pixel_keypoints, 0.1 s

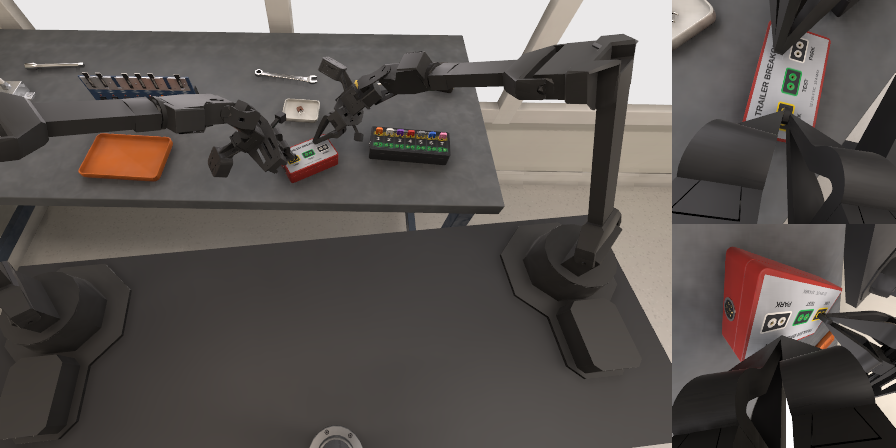R -43 -191 772, -75 45 49, -29 45 -85, 0. L -101 -145 745, 45 21 87, 46 78 -43, 4. Camera 638, 0 -48 -88

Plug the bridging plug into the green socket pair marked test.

R521322500 L416361497454402499450393496
